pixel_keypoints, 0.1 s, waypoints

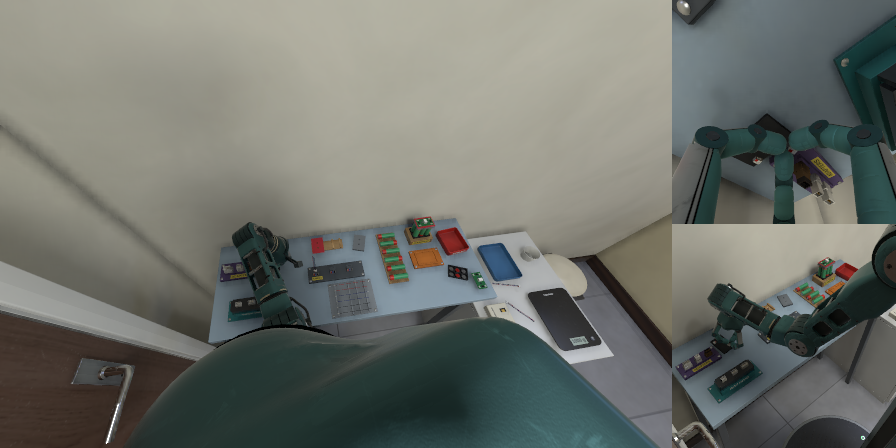R -218 154 854, -20 61 77, -82 32 -47, 7, tips 0 -7 135, 12 7 136, -12 7 137. Base. Head -35 55. Camera 824, 0 -57 -82

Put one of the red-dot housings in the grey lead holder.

R441542485438568477432570482t500500500i497498498m503498497 B500500500 E503500
